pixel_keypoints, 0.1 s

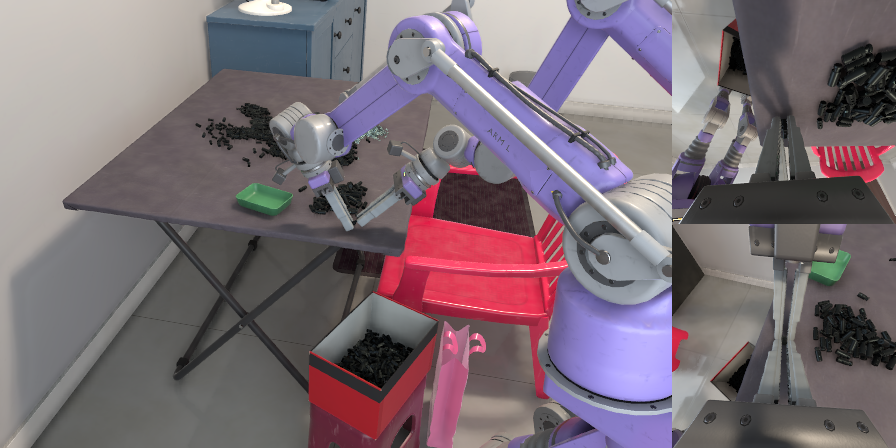R 57 -13 1216, -73 57 37, 3 -52 85, 7. L 25 -4 1223, 44 77 46, 5 -53 84, 9. Camera 1328, 3 -85 -53

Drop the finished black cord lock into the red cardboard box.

R565431495525492502525486497 L485427500511492497510500503
